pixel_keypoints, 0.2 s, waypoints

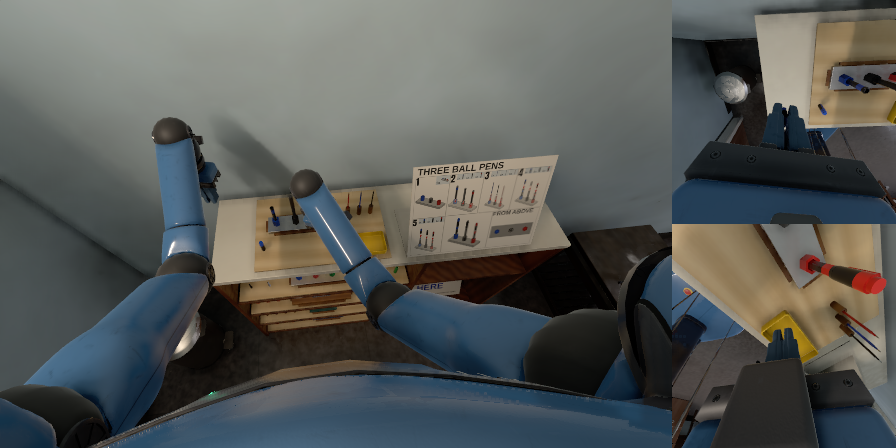R -29 7 859, 17 42 89, 30 -88 36, 3. L -355 -77 821, 1 53 85, 99 9 -6, 9. Base. Camera 859, 0 -52 -85

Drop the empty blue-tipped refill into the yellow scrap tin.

R487479537500513526500507523 L357415500379459500372458500 B500500500
